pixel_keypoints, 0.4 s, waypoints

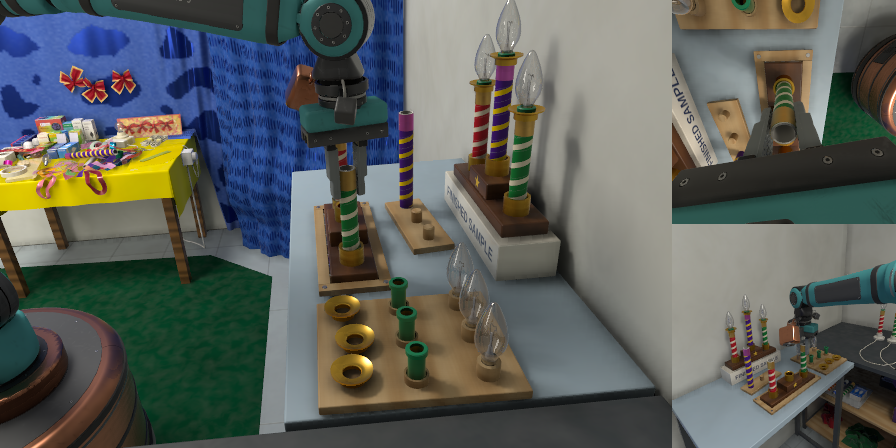R 17 -53 739, 6 89 45, -96 17 -21, 25. Camera 430, -6 -89 -45

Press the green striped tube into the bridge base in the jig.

R507339512518458507505462515
